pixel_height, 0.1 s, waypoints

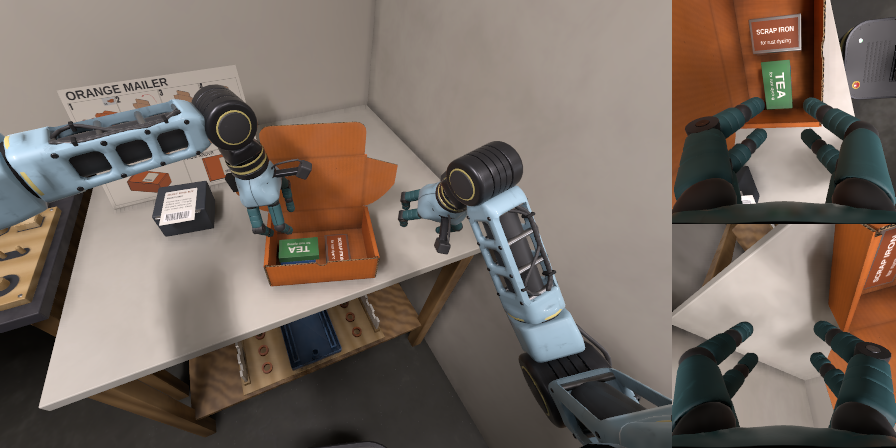R 178 431 402, -5 88 47, -98 -13 14, 58, tips 18 -37 131, 19 37 131, -19 37 131, -19 -37 131. L -108 406 376, 17 98 10, 1 9 -100, 36, tips 18 26 131, 19 -27 131, -19 -26 131, -19 27 131. Base. Head -6 48. Camera 566, 0 75 67, 100 0 0

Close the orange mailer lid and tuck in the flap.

R423216135500500500499t500500500i500500500m500500500r500500500 L256201218515512471464t500482495i500526492m500526492r500474492 B500500500 E496497
